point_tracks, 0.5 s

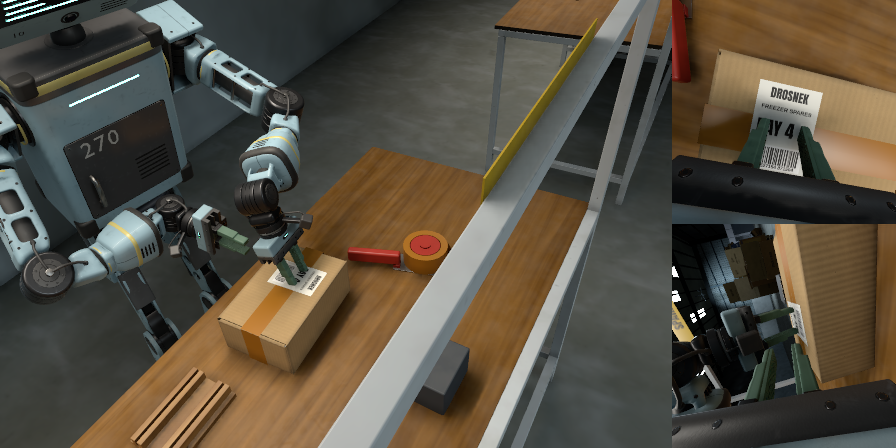R -215 49 1239, 88 36 -31, -4 70 71, 20. L -88 110 1202, 36 79 49, -47 61 -64, 36. Base. Camera 967, -10 -76 -65
0: (200.1, 225.4, 1.276)
1: (241.1, 238.3, 1.224)
2: (242.5, 250.1, 1.253)
10: (273.3, 229.9, 1.142)
11: (289.0, 280.6, 1.184)
12: (301.9, 264.0, 1.219)
base: (0.000, 0.000, 0.000)

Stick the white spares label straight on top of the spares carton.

0: (198.2, 224.1, 1.276)
1: (239.1, 236.9, 1.224)
2: (240.6, 248.7, 1.252)
10: (273.7, 231.5, 1.144)
11: (289.3, 281.9, 1.187)
12: (302.1, 265.2, 1.222)
